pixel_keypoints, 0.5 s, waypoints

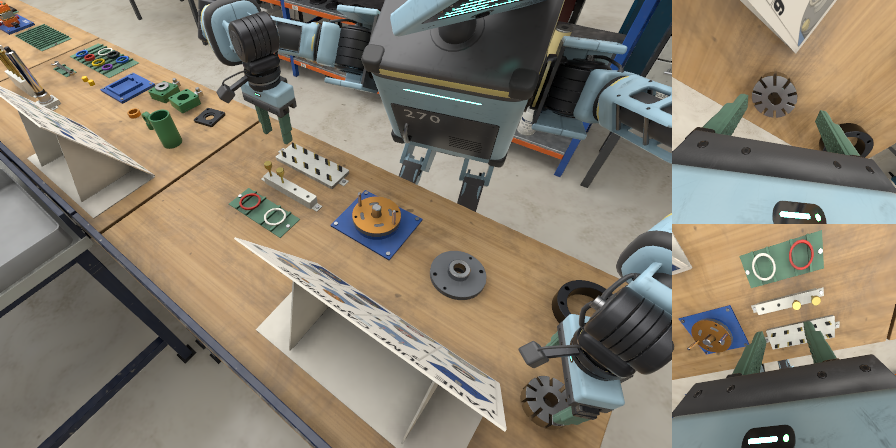R -131 -204 827, 7 63 77, -77 -46 44, 54. L 344 243 574, 7 61 79, 22 -78 59, 95. Base. Camera 1522, -7 -63 -77

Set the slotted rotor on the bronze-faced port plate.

R429288500 L755715526709698521734814514
